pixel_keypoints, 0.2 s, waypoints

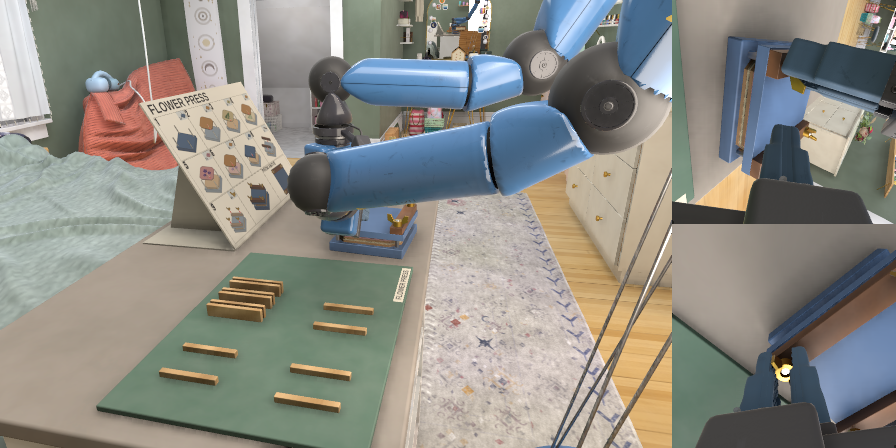R 0 -25 872, 3 93 36, 75 -26 61, 15. L 39 -17 815, 28 14 95, 13 -99 11, 0. Base. Camera 362, -2 -93 -36

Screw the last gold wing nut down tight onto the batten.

R497379499490479507506477490 L503463500523472500521494499 B500500500
